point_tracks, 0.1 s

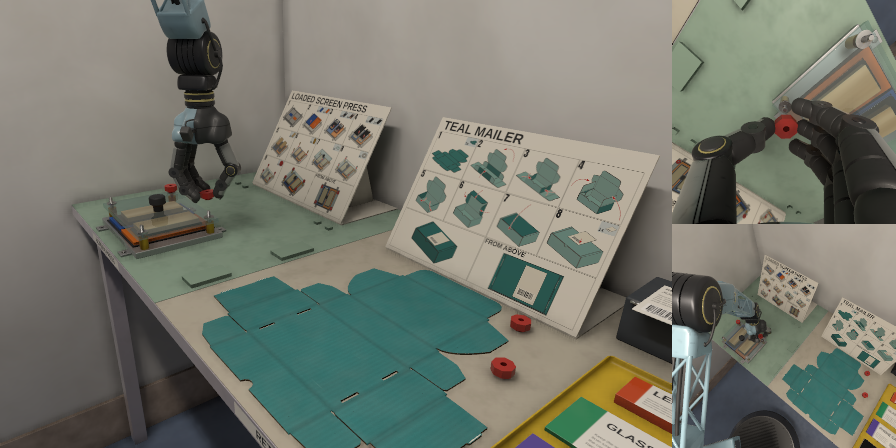R -276 -76 1071, 0 93 37, -99 -5 12, 25, tips 0 -23 175, 30 17 177, 0 25 179, -30 18 176. Base. Camera 435, 1 -93 -37
0: (202.0, 132.4, 1.026)
1: (217.3, 188.2, 1.068)
2: (197.4, 187.3, 1.073)
3: (0.000, -0.023, 0.175)
4: (0.030, 0.017, 0.177)
5: (0.000, 0.025, 0.179)
6: (-0.030, 0.018, 0.176)
base: (0.000, 0.000, 0.000)

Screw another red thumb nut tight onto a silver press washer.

0: (201.5, 132.4, 1.027)
1: (213.1, 188.1, 1.069)
2: (199.8, 187.5, 1.073)
3: (0.000, -0.016, 0.173)
4: (0.030, 0.018, 0.177)
5: (0.000, 0.015, 0.176)
